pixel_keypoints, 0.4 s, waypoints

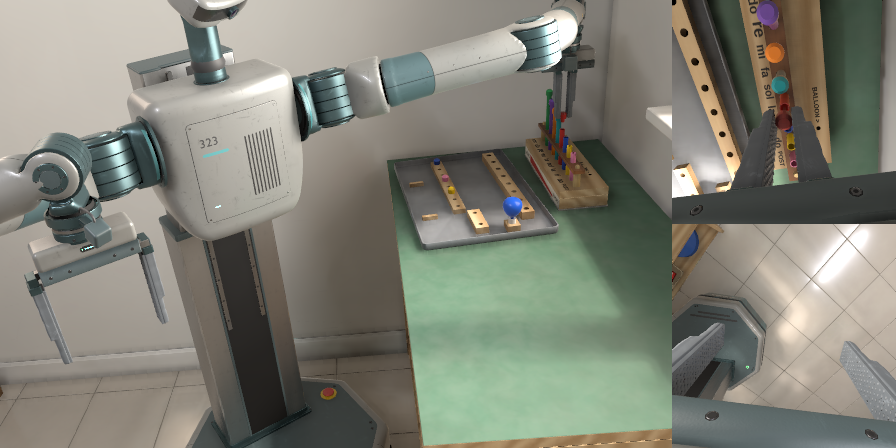R -316 154 940, 11 87 48, -84 34 -42, 128. L 592 -291 1718, 11 87 47, 99 -9 -7, 18. Base. Camera 833, -12 -87 -48

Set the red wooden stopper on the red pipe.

R255554500328629500227692500 L727274505728340505720341505 B501500500
